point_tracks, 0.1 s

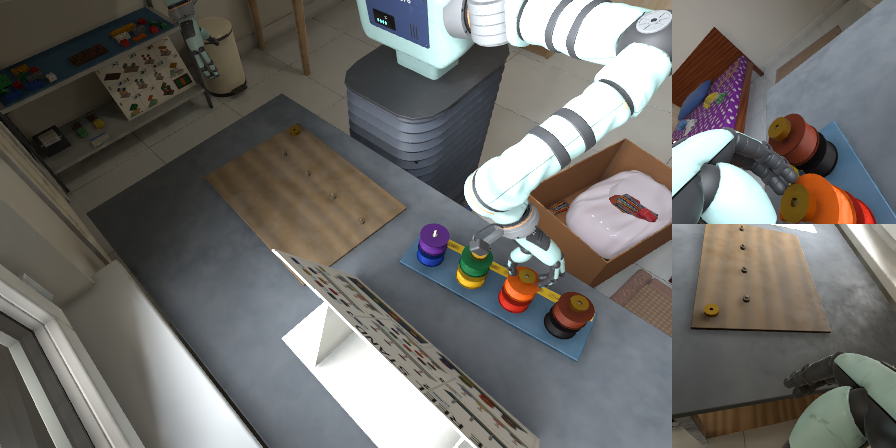R -320 -439 1111, 36 26 90, 5 95 -29, 81, tips 13 -10 103, 18 89 104, 3 90 105. L 332 89 724, 6 60 79, -92 -28 28, 33, tips 13 -16 104, 20 -62 106, 5 -62 105. Base. Camera 1500, -7 -60 -80
0: (183.1, 26.5, 1.003)
1: (215.0, 41.4, 1.125)
2: (213.6, 73.3, 1.096)
3: (0.013, -0.010, 0.103)
4: (0.018, 0.089, 0.104)
5: (0.003, 0.090, 0.105)
10: (551.4, 233.8, 0.628)
11: (511.1, 269.6, 0.731)
12: (543.6, 279.2, 0.716)
13: (0.013, -0.016, 0.104)
14: (0.020, -0.062, 0.106)
15: (0.005, -0.062, 0.105)
base: (0.000, 0.000, 0.000)

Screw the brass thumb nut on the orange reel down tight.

0: (183.1, 26.5, 1.003)
1: (215.0, 41.5, 1.125)
2: (213.6, 73.3, 1.096)
10: (549.9, 233.9, 0.629)
11: (510.5, 275.0, 0.725)
12: (542.0, 273.1, 0.723)
14: (0.020, -0.063, 0.106)
15: (0.005, -0.063, 0.105)
